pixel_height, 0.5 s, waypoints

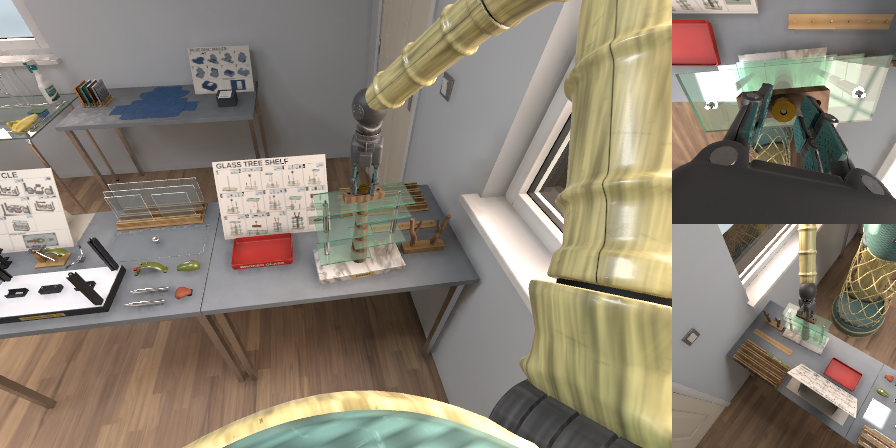R 81 544 705, 1 100 0, 99 -1 -16, 39. Base. Head -23 45. Camera 893, 0 71 71, 100 0 0

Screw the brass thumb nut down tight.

R363184349500487500461 B500500500 E501500
